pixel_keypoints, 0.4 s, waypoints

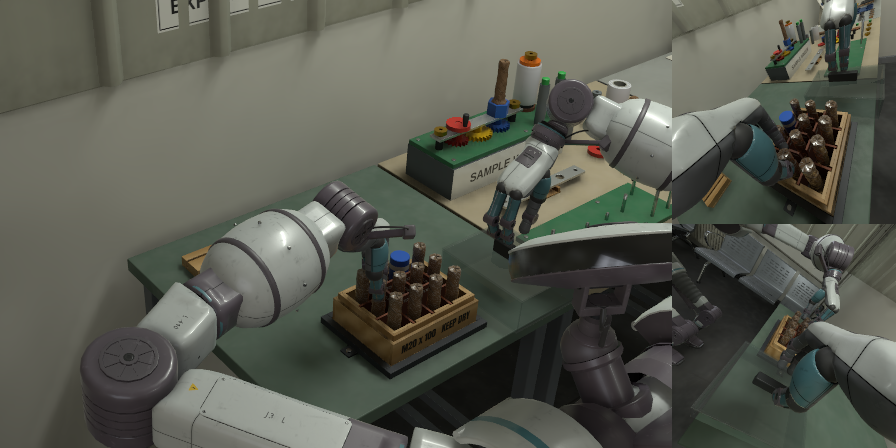R 334 10 1805, -7 85 52, -78 28 -56, 36, tips 21 30 154, 34 86 155, 9 86 155. L 75 103 1682, 14 82 55, -11 57 -82, 10, tips 21 -35 153, 24 -77 156, 9 -56 79. Base. Camera 1126, 3 -84 -55

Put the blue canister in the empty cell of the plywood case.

R688423500685501499667512501t500500500i500500500m500500500 L534473487542570486543551489t500505499i499495498m500500500 B500500500
